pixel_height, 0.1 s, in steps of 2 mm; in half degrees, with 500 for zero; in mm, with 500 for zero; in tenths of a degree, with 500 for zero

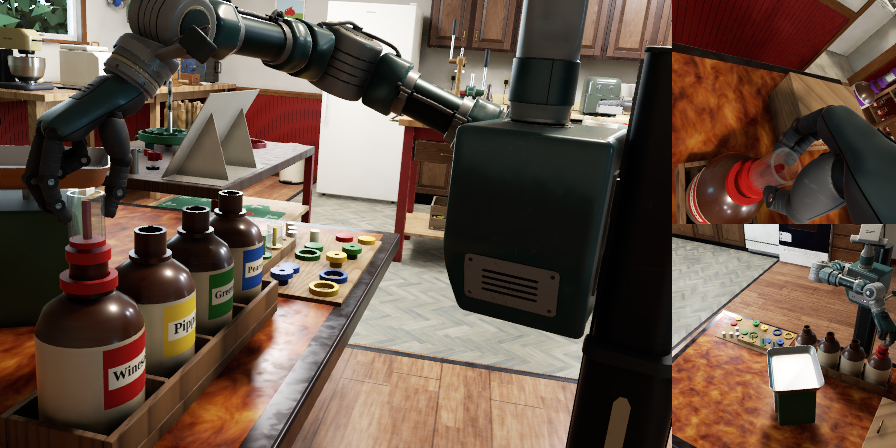R -250 166 628, 2 100 -1, -78 0 -62, 29, tips 16 24 124, 23 70 125, 6 67 125, -10 43 56, -22 42 51. Base. Camera 1202, 2 25 97, 100 -7 0

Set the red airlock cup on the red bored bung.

R084209517500500500498t500500500i500500500m501501500r500500500l500500500 B500500500
